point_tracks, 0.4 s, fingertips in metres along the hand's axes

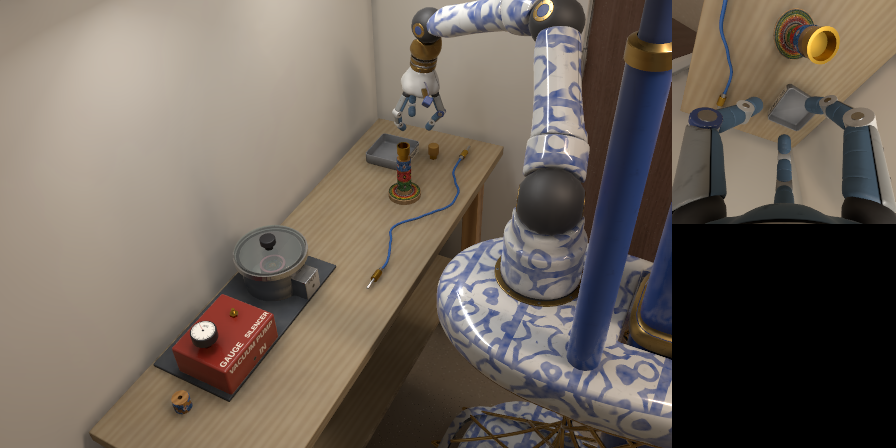R 190 -249 1662, -4 71 70, -90 -33 28, 55, tips 0 -36 147, 31 17 146, -31 18 147. Base. Camera 1066, -9 -76 -64
0: (420.1, 76.6, 1.578)
1: (428.6, 124.0, 1.652)
2: (399.3, 115.1, 1.673)
3 thumb: (0.000, -0.036, 0.147)
4 index: (0.031, 0.017, 0.146)
5 middle: (-0.031, 0.018, 0.147)
base: (0.000, 0.000, 0.000)

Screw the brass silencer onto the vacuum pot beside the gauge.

0: (430.8, 86.2, 1.671)
1: (444.4, 130.2, 1.738)
2: (415.2, 126.3, 1.760)
3 thumb: (0.000, -0.035, 0.147)
